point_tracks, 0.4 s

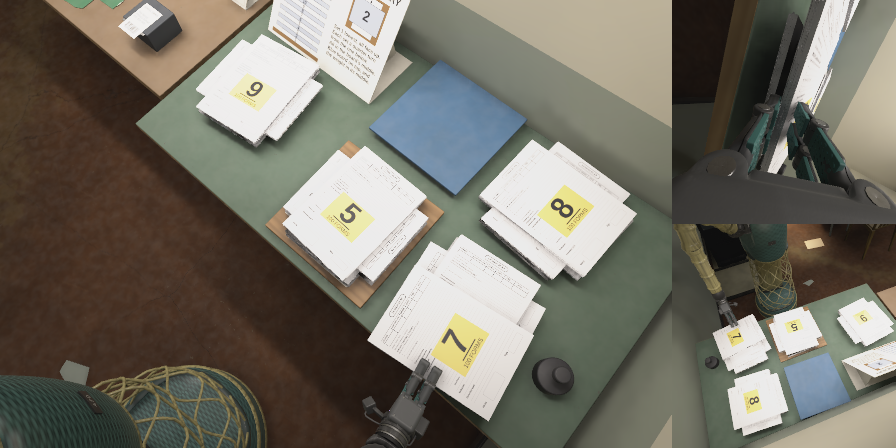R 195 325 1029, 53 -57 62, 17 -65 -74, 21. Base. Camera 1160, -7 -35 -93
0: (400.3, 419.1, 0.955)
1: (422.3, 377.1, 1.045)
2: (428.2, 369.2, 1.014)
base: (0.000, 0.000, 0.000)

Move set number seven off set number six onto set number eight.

0: (399.2, 420.8, 0.949)
1: (424.1, 375.1, 1.026)
2: (426.7, 371.6, 1.011)
